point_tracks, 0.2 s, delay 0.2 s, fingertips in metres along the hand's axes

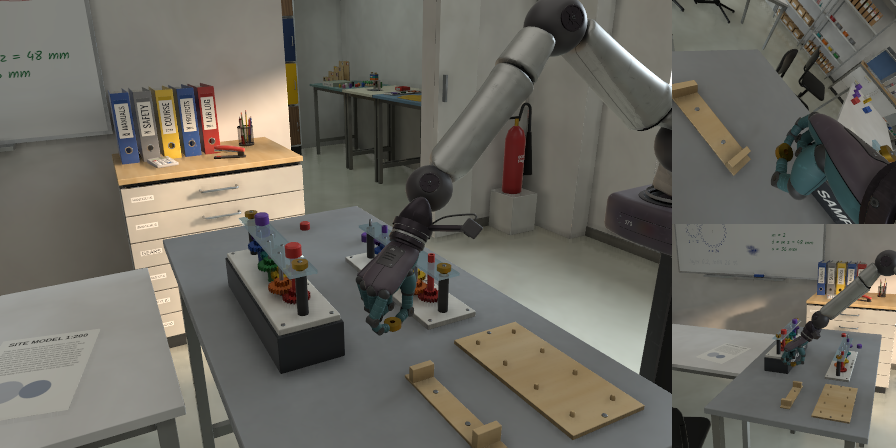R 89 169 852, 4 94 33, -72 26 -64, 10, tips 18 29 106, 18 64 108, 6 45 63, -10 42 56, -22 41 51. Base. Camera 532, -4 -94 -34
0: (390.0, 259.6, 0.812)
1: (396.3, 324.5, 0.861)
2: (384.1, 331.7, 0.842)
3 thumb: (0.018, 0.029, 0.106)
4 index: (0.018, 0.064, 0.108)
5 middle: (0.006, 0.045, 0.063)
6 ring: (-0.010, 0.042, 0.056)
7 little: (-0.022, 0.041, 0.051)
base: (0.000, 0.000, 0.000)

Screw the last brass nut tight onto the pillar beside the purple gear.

0: (394.1, 254.4, 0.820)
1: (398.6, 320.0, 0.866)
2: (390.6, 324.8, 0.853)
3 thumb: (0.019, 0.042, 0.100)
4 index: (0.021, 0.048, 0.099)
5 middle: (0.007, 0.044, 0.063)
6 ring: (-0.011, 0.042, 0.057)
7 little: (-0.021, 0.041, 0.052)
